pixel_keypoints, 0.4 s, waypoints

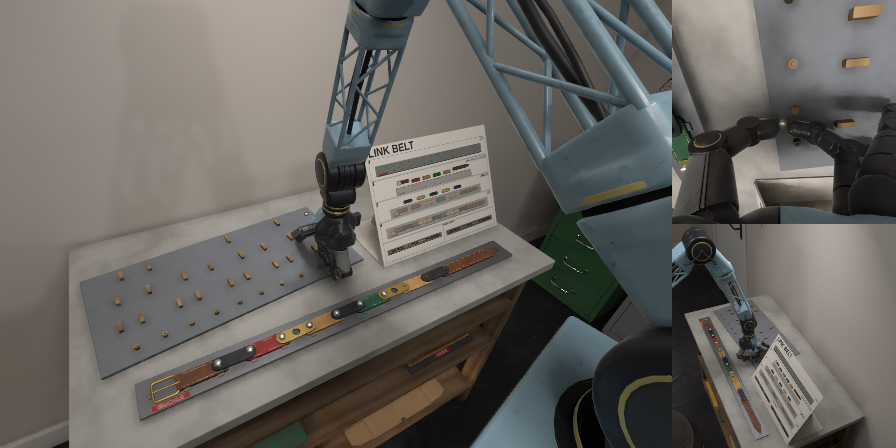R -15 108 903, -8 78 63, -46 -59 67, 8, tips 0 -17 158, 30 124 158, 0 14 160, -30 124 158. Camera 633, 6 -80 -59

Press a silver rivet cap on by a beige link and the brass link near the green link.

R497498487496559491492551485t500502498i500487510m500495498r500487510
